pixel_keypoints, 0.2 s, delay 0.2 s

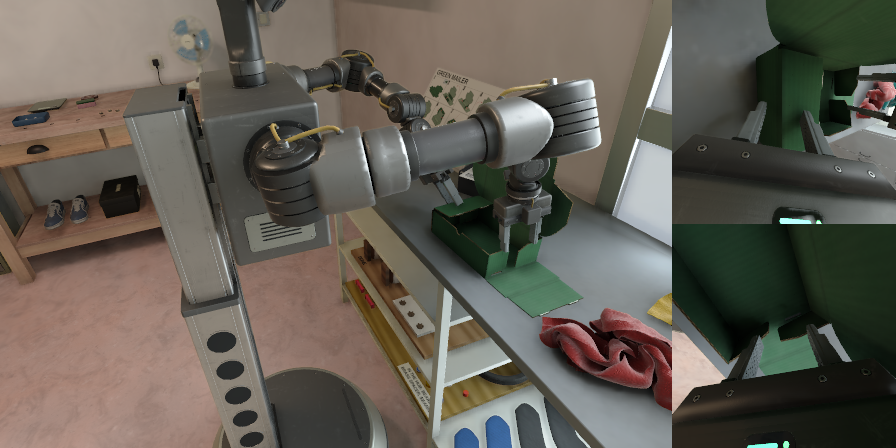R 423 41 972, 17 83 54, 96 -26 10, 62. L 320 -63 1142, 53 85 5, 7 1 -100, 48. Base. Camera 654, -7 -85 -53

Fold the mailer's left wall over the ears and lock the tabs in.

R684467506662539505698525506 L598411482625469490615467497 B500500500
